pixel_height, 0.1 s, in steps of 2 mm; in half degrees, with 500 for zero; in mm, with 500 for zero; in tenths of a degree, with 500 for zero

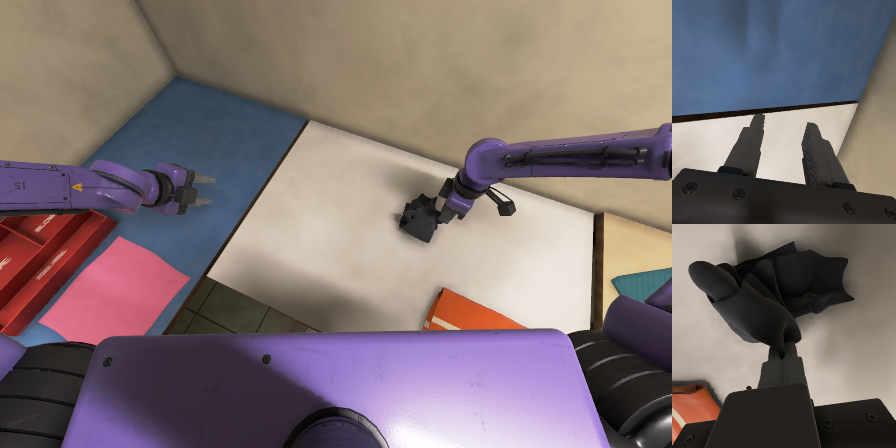R 280 616 324, -3 100 -4, 50 5 86, 4. L -309 542 357, 24 82 52, 33 -57 75, 42. Base. Camera 1461, 0 90 44, 100 0 0

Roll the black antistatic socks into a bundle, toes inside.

R441225436509500494496 L204189460 B500500500
